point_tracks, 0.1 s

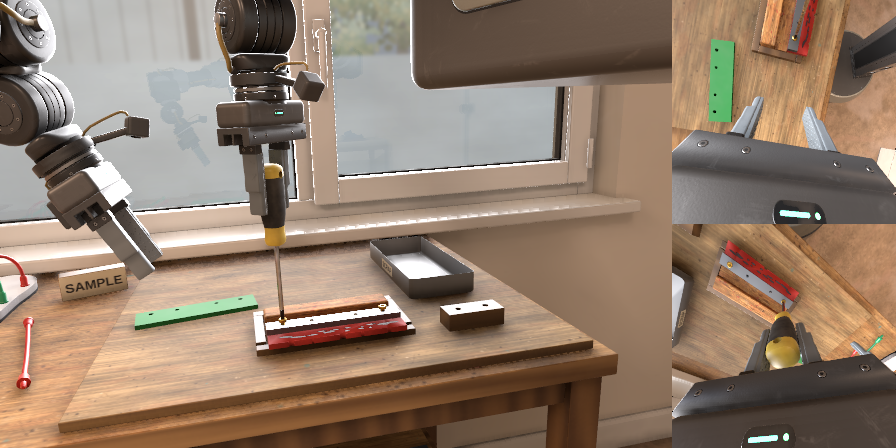R -82 -27 601, 5 97 23, -51 22 -83, 33. L -229 42 585, 51 81 29, 20 21 -96, 56. Camera 1048, -5 -97 -23
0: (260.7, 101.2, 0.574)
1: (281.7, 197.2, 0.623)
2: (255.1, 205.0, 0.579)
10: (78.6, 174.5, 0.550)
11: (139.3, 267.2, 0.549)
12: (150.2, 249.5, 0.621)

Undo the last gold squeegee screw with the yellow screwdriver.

0: (260.0, 104.0, 0.574)
1: (271.0, 202.0, 0.611)
2: (265.7, 205.3, 0.591)
10: (78.6, 174.8, 0.551)
11: (139.1, 267.4, 0.549)
12: (150.0, 249.7, 0.622)
